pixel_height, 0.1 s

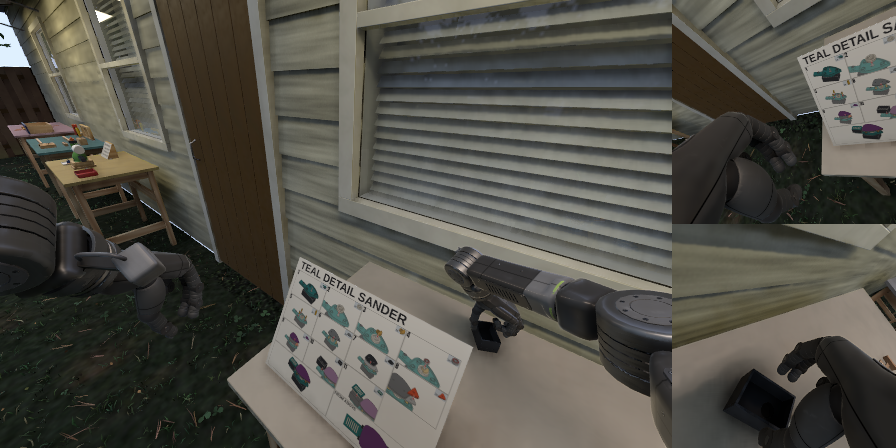R 405 558 478, 0 100 0, 98 0 -20, 60, tips 15 10 124, 24 84 125, 6 84 125, -10 40 66, -22 39 60. L -224 292 266, 0 100 0, -17 0 -99, 19, tips 15 -30 124, 24 -63 125, 7 -64 125, -10 -41 66, -21 -39 60. Base. Camera 615, 0 46 89, 100 0 0

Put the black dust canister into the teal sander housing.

R488330044500500500501t500500500i500500500m500500500r501500500l500500500 L178318323500500500501t500500500i500499501m500500500r500500500l501500500
